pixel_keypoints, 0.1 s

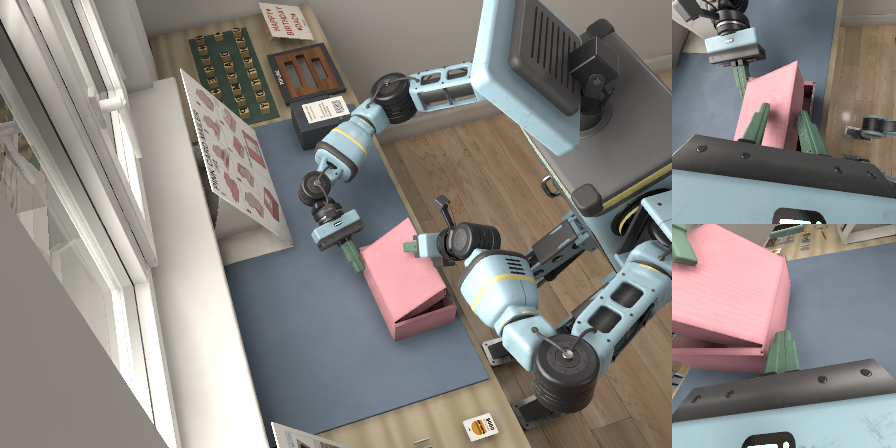R 52 98 1548, 49 86 -14, -85 44 -29, 0. L 177 48 1467, -41 7 91, 91 -5 42, 40. Base. Camera 1326, -4 -62 -79

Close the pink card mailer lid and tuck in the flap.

R496496500527559501517567500 L615532508591535505571536505 B500500500
